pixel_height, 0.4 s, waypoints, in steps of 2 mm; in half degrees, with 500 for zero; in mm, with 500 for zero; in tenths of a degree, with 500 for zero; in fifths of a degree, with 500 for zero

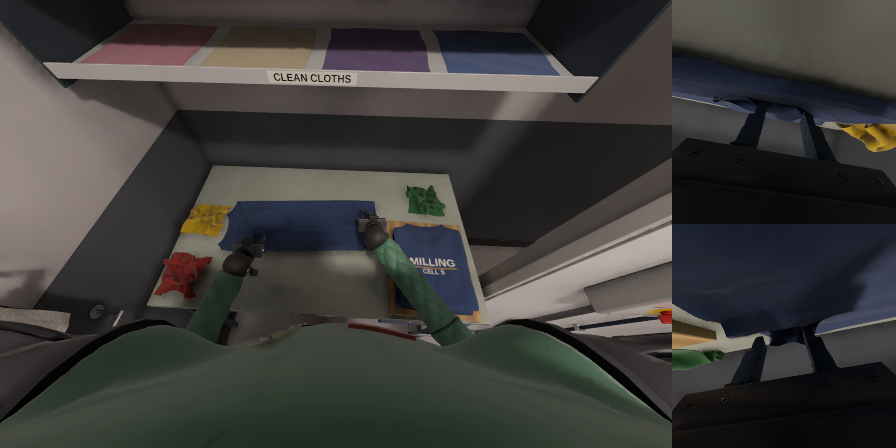R 148 833 555, 0 58 82, -100 0 0, 48. L -329 829 445, 0 57 82, -100 0 1, 44. Base. Head 0 58. Camera 1664, 0 85 53, 100 0 0

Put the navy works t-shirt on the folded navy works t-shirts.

R370217444461500500500 L250240445461500500500 E500499
